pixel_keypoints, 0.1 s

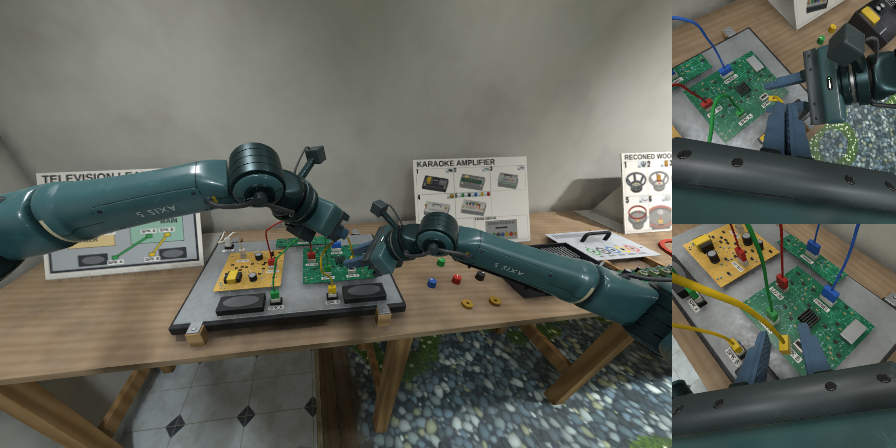R 41 79 535, -64 30 71, 45 -61 66, 33. L 9 15 438, 50 35 79, 71 35 -61, 2. Base. Camera 461, 0 -86 -51

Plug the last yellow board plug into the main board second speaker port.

R558531498516553519518544479 L466472500507512504500508496 B500500500
